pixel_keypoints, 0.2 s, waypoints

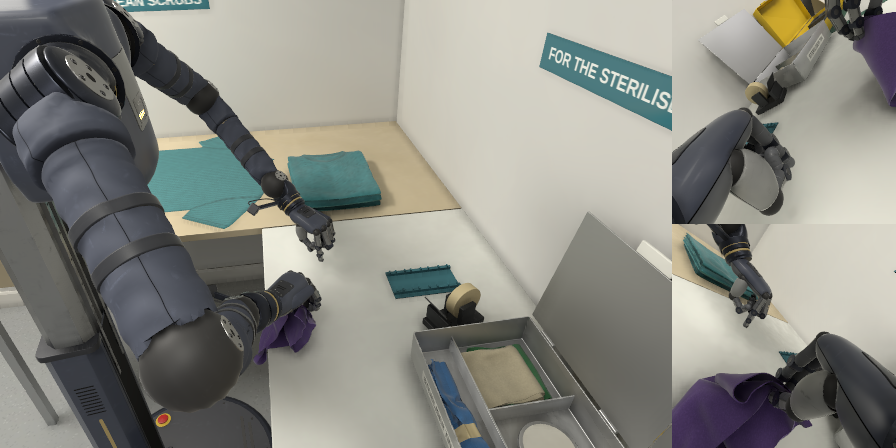R -76 167 938, 26 52 82, 47 -81 36, 1, tips 16 34 125, 22 51 126, 4 50 126, -13 47 122, -28 49 109. L -40 83 1135, 27 90 34, -71 -5 70, 0, tips 21 -45 81, 17 -48 125, 6 -44 74, -10 -40 67, -22 -39 60. Base. Camera 1611, -1 -83 -56

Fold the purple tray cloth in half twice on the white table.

R439582502459622502462613500t500513496i499492497m501496498r500500500l500500500 L470484500t500500500i500500500m500500501r500500500l500500500 B500500500
